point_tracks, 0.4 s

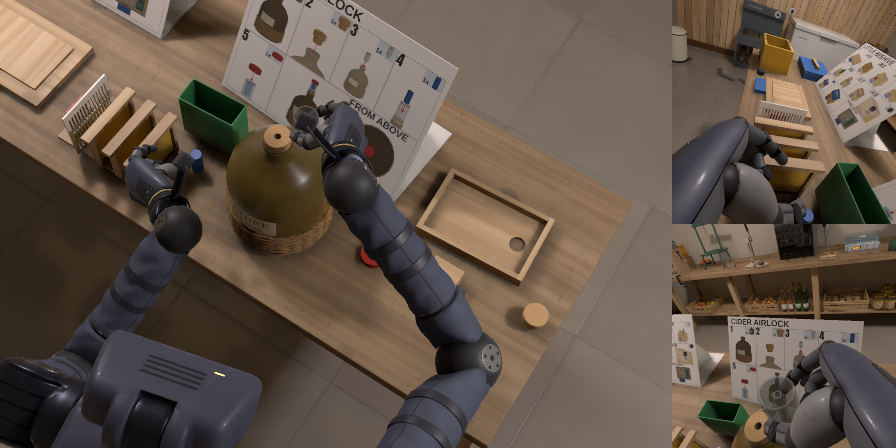R -45 -152 1588, -61 -8 79, 59 -72 37, 18, tips 15 23 124, 15 69 125, 6 45 63, -10 42 56, -22 42 51. L -287 -118 1760, 25 -41 88, 94 31 -12, 26, tips 15 -18 124, 15 -75 125, 6 -43 74, -10 -40 66, -21 -39 60. Camera 1709, 3 -45 -89
0: (354.0, 124.6, 1.493)
1: (297.9, 132.4, 1.581)
2: (312.9, 115.4, 1.595)
3: (0.015, 0.023, 0.124)
4: (0.015, 0.069, 0.125)
5: (0.006, 0.045, 0.063)
6: (-0.010, 0.042, 0.056)
7: (-0.022, 0.042, 0.051)
10: (136.5, 180.2, 1.655)
11: (178.6, 157.9, 1.758)
12: (153.6, 149.6, 1.763)
13: (0.015, -0.018, 0.124)
14: (0.015, -0.075, 0.125)
15: (0.006, -0.043, 0.074)
16: (-0.010, -0.040, 0.066)
17: (-0.021, -0.039, 0.060)

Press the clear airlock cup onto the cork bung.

0: (355.0, 125.0, 1.494)
1: (301.2, 129.2, 1.583)
2: (310.2, 118.9, 1.592)
3: (0.019, 0.062, 0.108)
4: (0.022, 0.031, 0.107)
6: (-0.011, 0.042, 0.057)
7: (-0.021, 0.041, 0.052)
10: (140.8, 183.4, 1.661)
11: (181.4, 162.4, 1.765)
12: (156.2, 154.5, 1.771)
14: (0.014, -0.075, 0.125)
16: (-0.010, -0.040, 0.065)
17: (-0.020, -0.039, 0.060)
